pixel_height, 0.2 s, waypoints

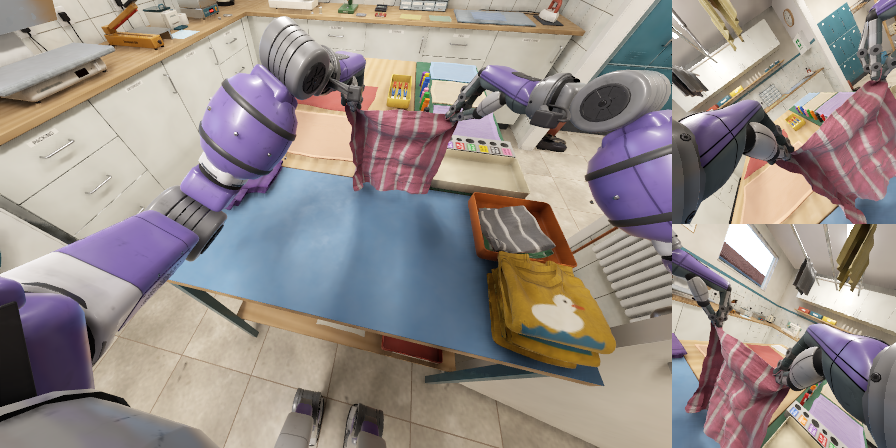R 246 236 457, -35 82 45, -25 -54 80, 0, tips 15 43 124, 23 50 126, 4 50 125, -13 47 122. L 42 236 501, 20 89 40, -41 45 -80, 0, tips 12 -44 125, 22 -48 125, 1 -50 127, -13 -47 122. Base. Camera 500, 0 80 60, 100 0 0

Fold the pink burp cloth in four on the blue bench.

R452118260500501500500t503525488i496483492m501493496r500501500 L354108259500500500501t505471487i497516492m503511493 B500500500
